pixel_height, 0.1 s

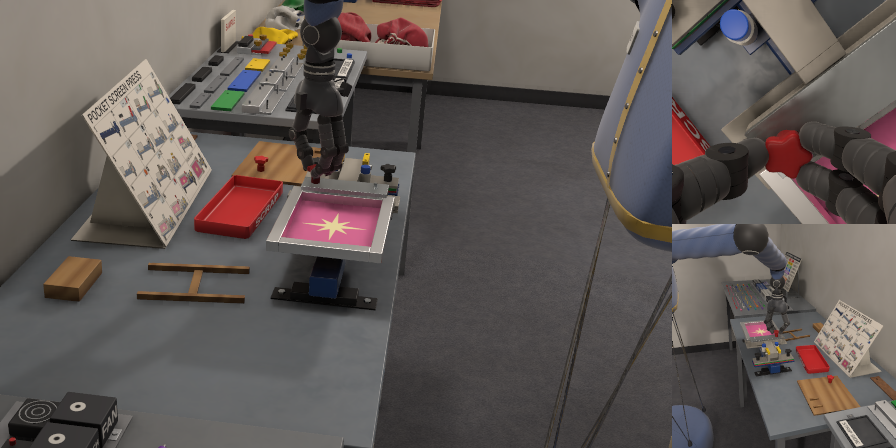R -8 638 1651, 0 100 0, 66 0 -75, 19, tips 0 -22 176, 15 20 178, -15 20 178. Base. Camera 801, 2 42 91, 100 -5 0

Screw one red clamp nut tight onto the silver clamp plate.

R315163164500499501501t500498500i500501500m500502500 B500500500
